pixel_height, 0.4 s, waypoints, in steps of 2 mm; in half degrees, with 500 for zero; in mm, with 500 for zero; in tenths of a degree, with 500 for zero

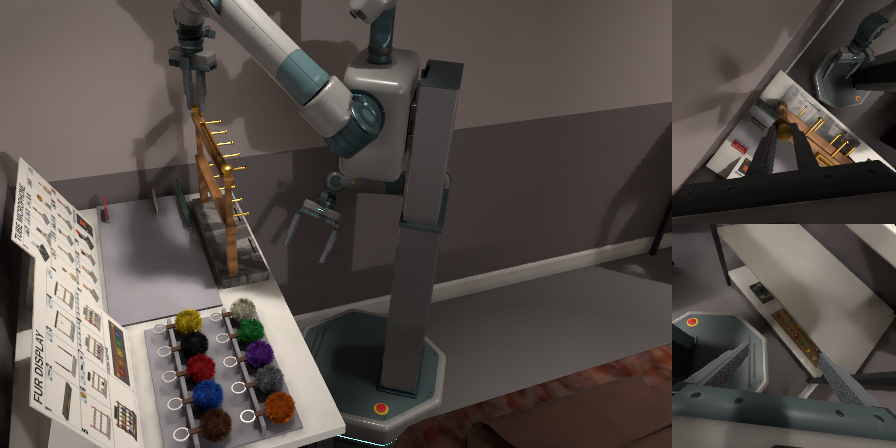R -51 1187 1650, -36 80 -48, -89 -14 44, 128. L -381 690 1674, 0 100 -1, 94 0 -35, 27. Base. Camera 1828, 3 54 84, 100 -5 0

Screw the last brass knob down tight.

R304250321 L196105569500590500474 B500500500
